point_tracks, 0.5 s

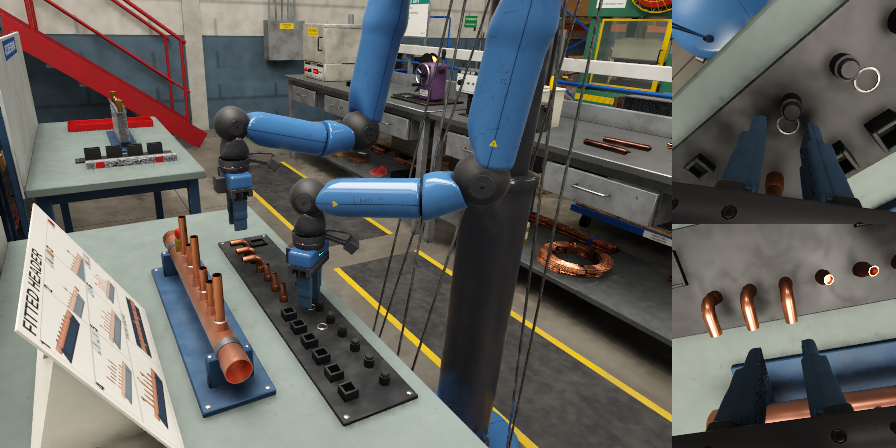R -225 -5 1111, -2 92 39, 46 35 -81, 32. L -56 155 1023, -2 92 38, -38 35 -86, 32. Base. Camera 555, 2 -92 -38
0: (233.8, 170.2, 1.064)
1: (233.6, 216.8, 1.132)
2: (240.3, 224.7, 1.090)
10: (308.3, 244.7, 0.978)
11: (303.0, 302.2, 1.001)
12: (313.5, 290.5, 1.046)
base: (0.000, 0.000, 0.000)

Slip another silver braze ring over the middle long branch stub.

0: (233.8, 170.2, 1.064)
1: (233.6, 216.8, 1.132)
2: (240.4, 224.7, 1.090)
10: (307.0, 250.2, 0.980)
11: (301.8, 307.5, 1.004)
12: (312.3, 295.5, 1.048)
